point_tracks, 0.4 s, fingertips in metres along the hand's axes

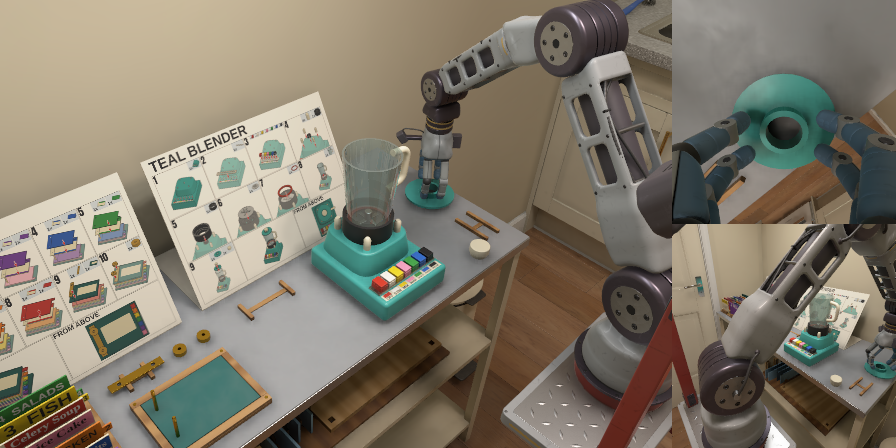R 222 -94 1521, -2 77 63, 4 -63 77, 60, tips 19 -38 147, 18 38 146, -18 38 147, -18 -37 146. Base. Camera 924, 2 -77 -63
0: (436.2, 138.5, 1.445)
1: (431.3, 192.8, 1.490)
2: (428.8, 172.7, 1.552)
3 thumb: (0.019, -0.038, 0.147)
4 index: (0.018, 0.038, 0.146)
5 middle: (-0.018, 0.038, 0.147)
6 ring: (-0.018, -0.037, 0.146)
base: (0.000, 0.000, 0.000)

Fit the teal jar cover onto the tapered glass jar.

0: (435.8, 142.3, 1.451)
1: (430.9, 196.2, 1.496)
2: (428.5, 176.1, 1.558)
6 ring: (-0.018, -0.038, 0.146)
